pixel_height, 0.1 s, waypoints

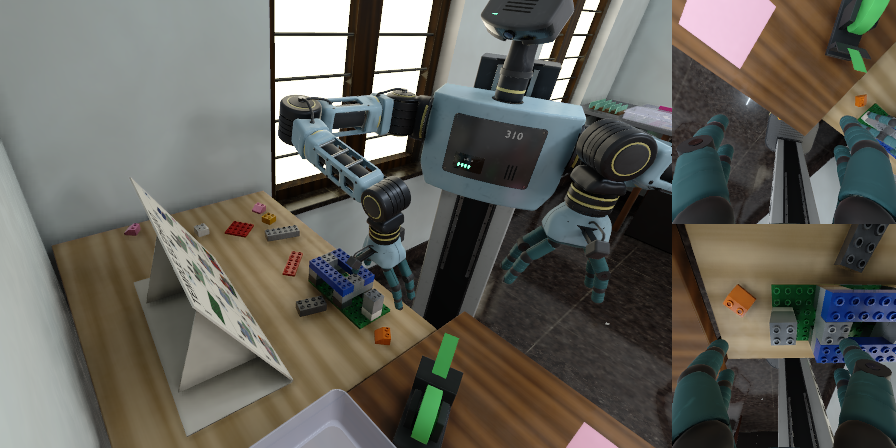R 142 529 628, 13 98 15, -64 -3 76, 112, tips 19 -66 131, 19 66 131, -19 66 131, -19 -66 131. L 379 372 474, 0 100 0, -97 0 25, 112, tips 19 66 131, 19 -66 131, -19 -66 131, -19 66 131. Base. Camera 624, 4 53 85, 100 -8 0

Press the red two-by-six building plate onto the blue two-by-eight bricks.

R371272097499501498480t500513500i500488500m500488500r500512500 L550277252 B500500500
